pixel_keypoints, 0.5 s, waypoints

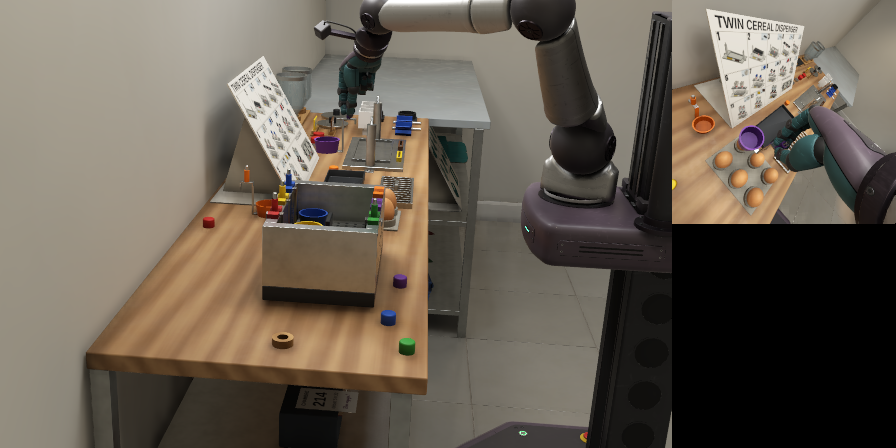R 27 -234 1784, -7 94 34, -23 -35 91, 1, tips 15 38 124, 24 53 125, 6 56 125, -11 43 56, -22 42 51. Base. Camera 593, 3 -94 -33

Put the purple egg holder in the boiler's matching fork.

R526243365520345369519343367t501510496i499496498m500495498r500499500l500500500 B500500500
